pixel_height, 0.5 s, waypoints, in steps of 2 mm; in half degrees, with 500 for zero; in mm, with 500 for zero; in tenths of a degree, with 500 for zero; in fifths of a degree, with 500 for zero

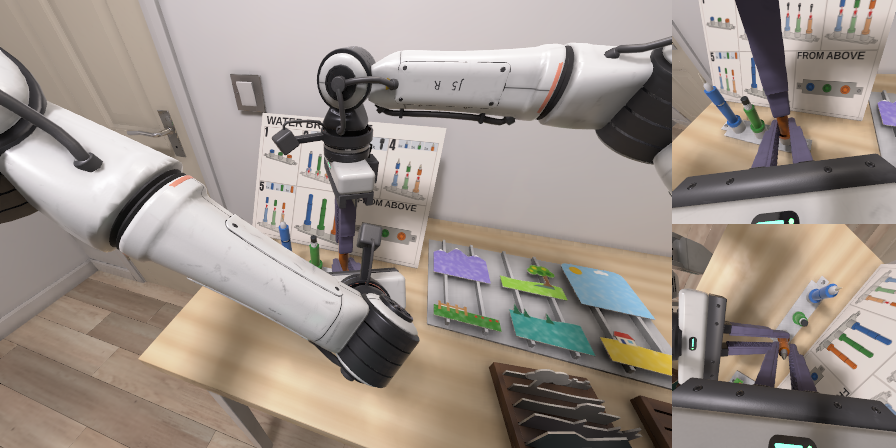R 15 302 336, 0 100 0, -19 0 98, 19. L 15 359 329, -8 54 84, 100 0 9, 18. Base. Head -12 38. Camera 1270, 0 62 79, 100 0 0

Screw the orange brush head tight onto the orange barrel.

R343240484499636500494 L343265455500500500497
